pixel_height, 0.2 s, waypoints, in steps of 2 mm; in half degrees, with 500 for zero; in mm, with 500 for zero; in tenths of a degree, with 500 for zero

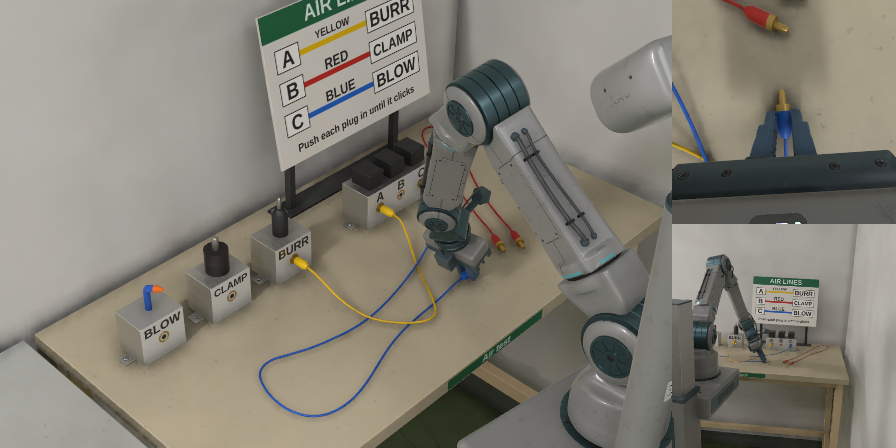R 238 1282 1615, 30 89 34, 75 0 -66, 15. Base. Camera 2147, 0 59 81, 100 0 0

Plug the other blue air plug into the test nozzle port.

R469267438500500500485 B500500500
